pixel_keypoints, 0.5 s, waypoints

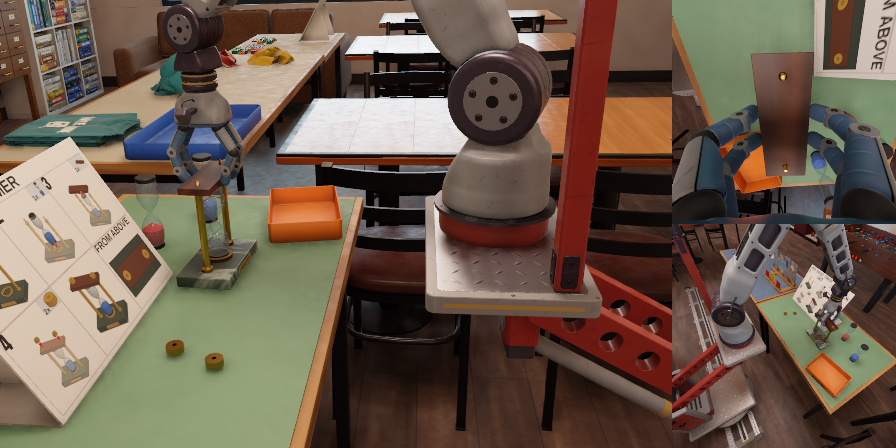R -224 -89 1175, 3 92 39, -98 -5 18, 52, tips 19 -34 147, 18 35 147, -18 35 147, -18 -34 147. Base. Camera 1337, -3 -92 -39

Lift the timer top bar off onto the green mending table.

R365306493387407494357406492t500514496i500480495m500478495r500521495 B500500500
